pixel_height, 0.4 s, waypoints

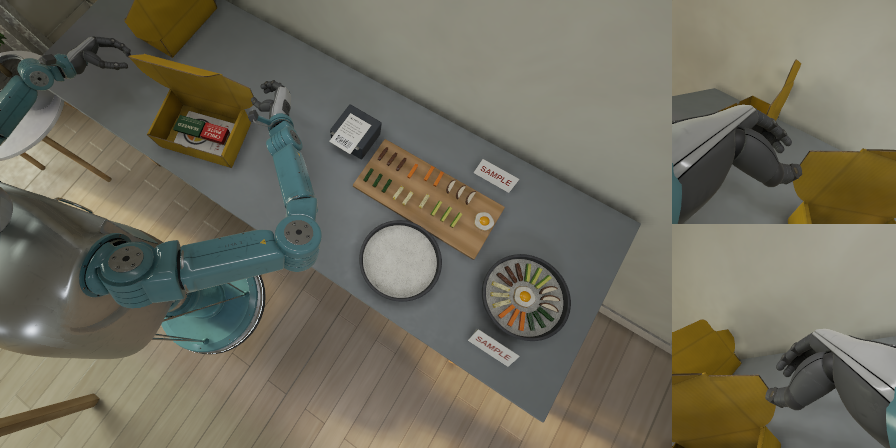R -249 869 614, -73 42 53, 59 0 81, 30, tips 15 24 125, 21 69 125, 4 69 125. L -659 869 748, 90 43 -1, -1 0 -100, 30, tips 15 -24 124, 21 -70 126, 4 -69 125. Base. Camera 1066, -4 96 26, 100 5 0

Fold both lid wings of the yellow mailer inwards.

R253092197500501500501t500500499i500500500m500500500 L129059197500500500499t500500500i500500499m500500500 B500500500
